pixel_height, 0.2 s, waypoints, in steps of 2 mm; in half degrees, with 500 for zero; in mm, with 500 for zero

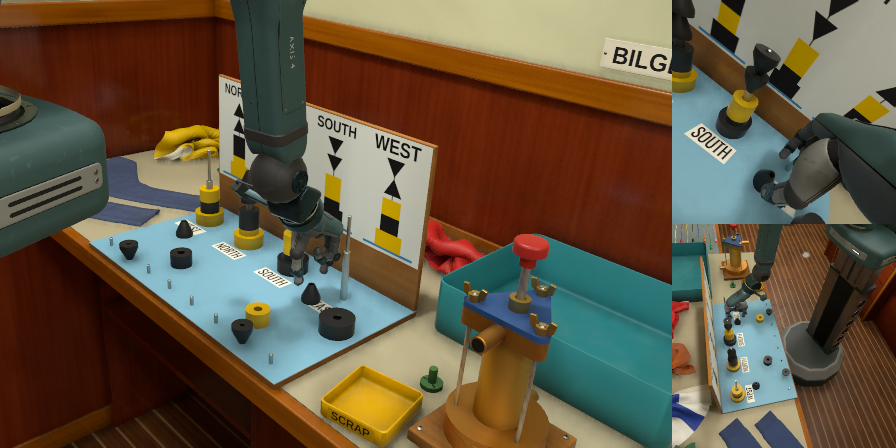R -5 515 952, -9 99 9, 70 -1 71, 25, tips 15 19 124, 15 74 125, 6 43 74. Camera 1400, 3 41 91, 100 -6 0

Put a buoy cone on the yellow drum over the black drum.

R311279435500500500499t500500500i500500500m500500500
